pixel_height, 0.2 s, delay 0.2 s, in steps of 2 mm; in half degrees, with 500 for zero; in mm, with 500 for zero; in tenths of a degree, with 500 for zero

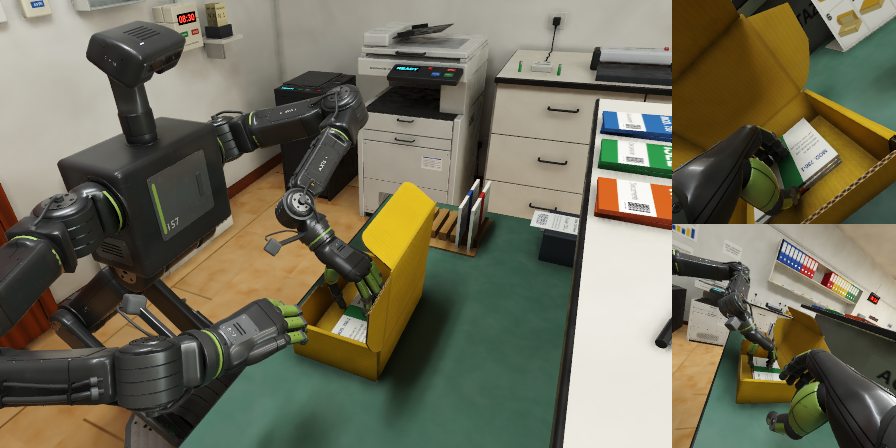R -122 504 510, 13 85 51, 75 -42 51, 47, tips 15 16 124, 21 78 126, 4 78 125, -13 78 122, -27 81 109. L 7 615 702, 14 99 -10, -83 17 54, 43, tips 14 -18 124, 21 -76 126, 4 -76 125, -13 -76 122, -27 -79 109. Base. Camera 1460, -2 52 85, 100 5 0

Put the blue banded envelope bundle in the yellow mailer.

R269337478500500500501t500500500i500501500m500500500r500500500l500500500 L351305422502500502501t500500500i500500500m500500500r500500500l500500500 B500500500
